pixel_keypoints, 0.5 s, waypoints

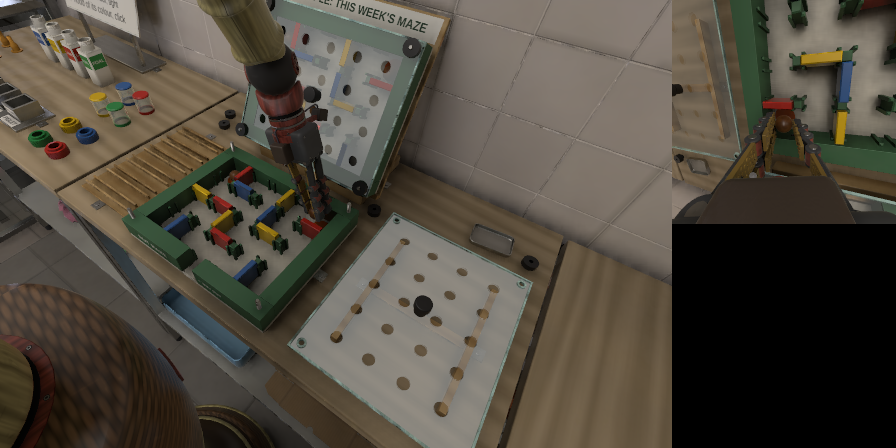R -45 -38 722, 21 76 61, -80 -23 56, 28. Base. Camera 1453, 5 -65 -76

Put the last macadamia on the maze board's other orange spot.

R465404515487481516472475511 B500500500
